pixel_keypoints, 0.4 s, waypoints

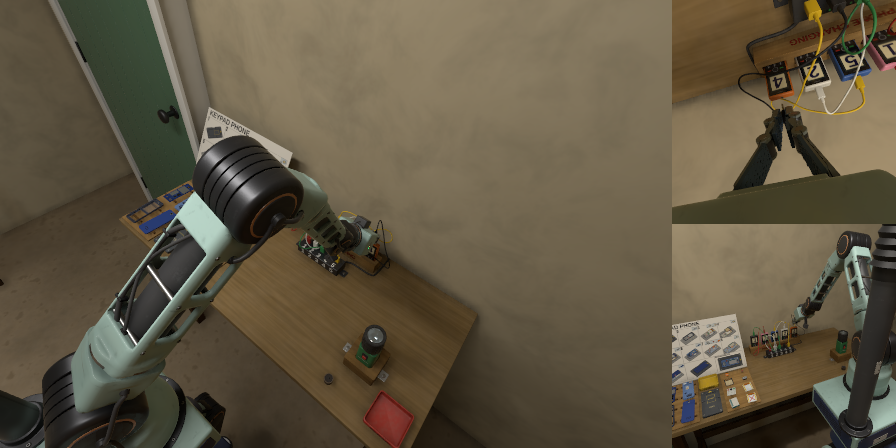R 108 36 940, 41 4 91, -78 -49 37, 7. Base. Camera 867, 7 -68 -73

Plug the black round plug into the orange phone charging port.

R521516502538519503533514500 B500500500
